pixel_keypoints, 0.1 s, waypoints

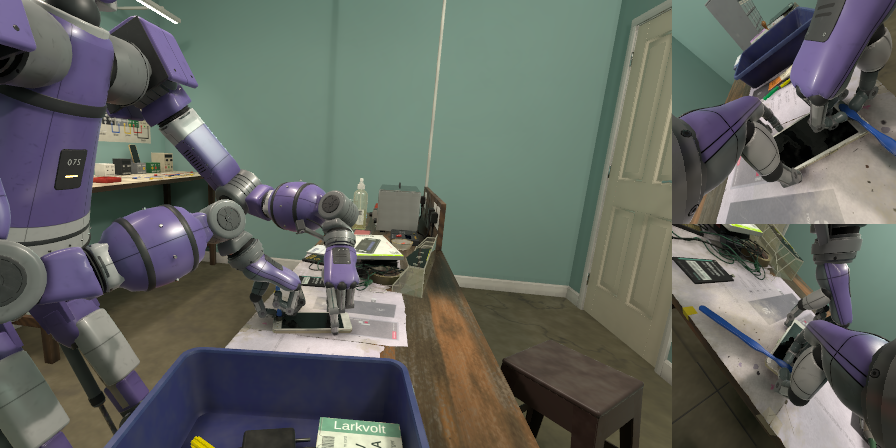R -110 185 688, -5 98 20, 97 0 24, 0, tips 18 37 106, 18 59 107, 6 45 62, -10 43 56. L -7 182 694, -4 98 18, -11 -19 98, 47, tips 15 -4 124, 15 -89 125, 6 -45 63, -10 -43 55. Base. Camera 329, 5 -98 -20

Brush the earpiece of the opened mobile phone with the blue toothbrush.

R442555489438646490446646488t500506497i501494497m500500500r500499500 L498550500494630490497648511t501491500i501508500m500500500r500501500 B500500500
